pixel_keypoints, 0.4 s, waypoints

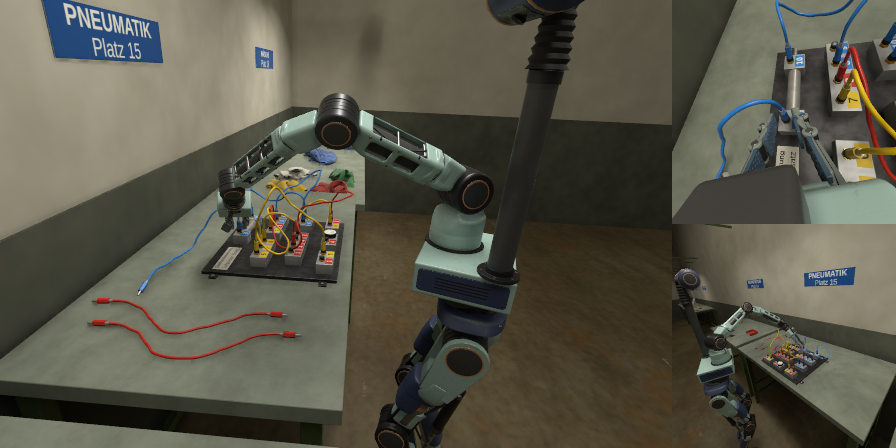R -325 -1 1230, -18 37 91, 98 -3 20, 28. Base. Camera 1445, 4 -92 -38

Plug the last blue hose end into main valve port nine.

R397408427387448417402453417 B500500500
